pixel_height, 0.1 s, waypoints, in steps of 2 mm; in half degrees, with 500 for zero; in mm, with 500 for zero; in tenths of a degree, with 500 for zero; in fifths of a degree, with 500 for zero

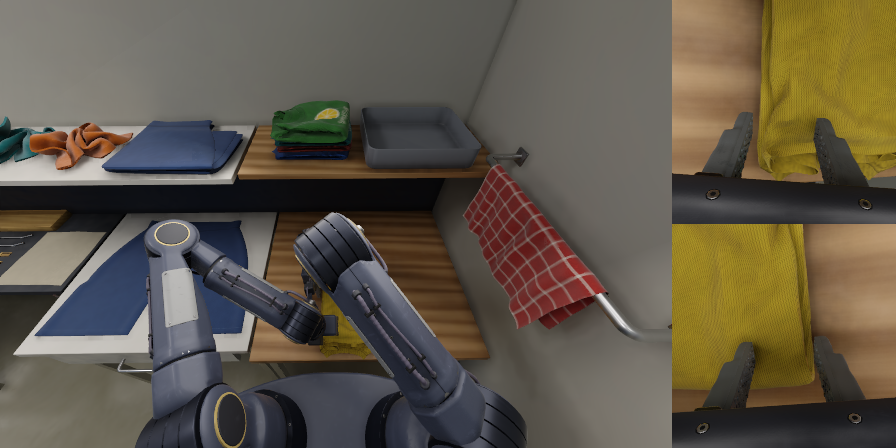R -29 739 375, 17 97 -18, -98 17 3, 47. L -34 728 257, 18 95 27, 98 -18 -4, 48. Base. Head 0 47. Camera 1544, 0 73 68, 100 0 0

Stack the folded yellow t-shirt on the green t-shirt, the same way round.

R326292402 L323327407500501500500 B500500500 E501500
